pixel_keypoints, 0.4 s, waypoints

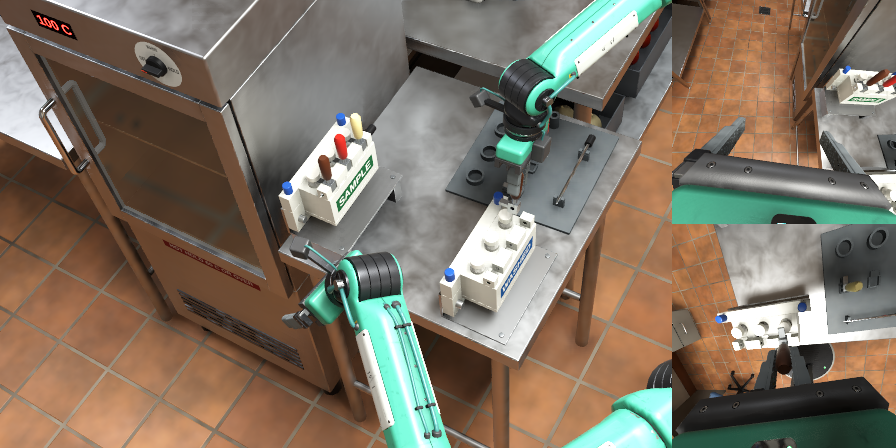R 315 -71 1643, 5 70 71, 53 -62 57, 20. L -32 108 1468, -37 15 92, 64 -67 37, 110. Camera 2398, -15 -58 -80

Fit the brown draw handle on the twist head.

R680419467669507469675497463 L508592500
